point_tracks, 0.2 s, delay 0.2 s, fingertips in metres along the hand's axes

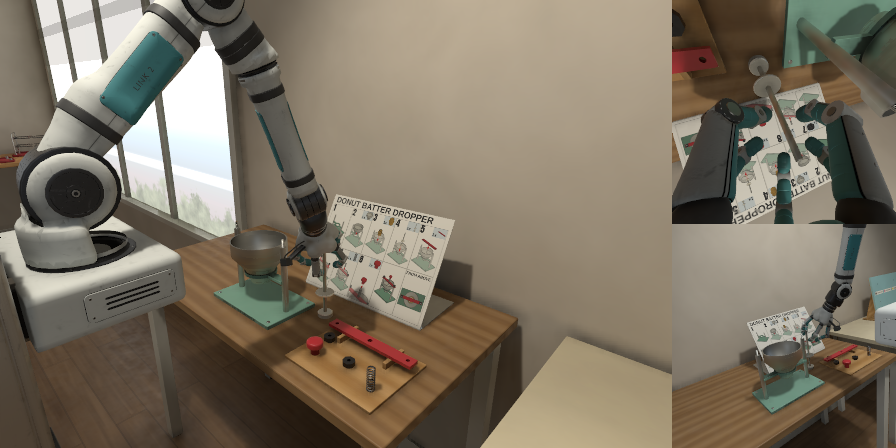R -34 90 1073, 11 56 82, 14 -83 54, 56, tips 0 -36 146, 34 -11 147, 21 29 146, -21 29 146, -34 -11 147. Base. Camera 609, -1 -95 -32
0: (315.2, 232.9, 0.974)
1: (319.7, 270.9, 1.052)
2: (324.2, 245.0, 1.093)
3 thumb: (0.000, -0.036, 0.146)
4 index: (0.034, -0.011, 0.147)
5 middle: (0.021, 0.029, 0.146)
6 ring: (-0.021, 0.029, 0.146)
7 little: (-0.034, -0.011, 0.147)
base: (0.000, 0.000, 0.000)

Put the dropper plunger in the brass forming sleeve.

0: (316.7, 241.8, 0.998)
1: (321.3, 278.2, 1.077)
2: (325.5, 252.7, 1.118)
4 index: (0.034, -0.011, 0.146)
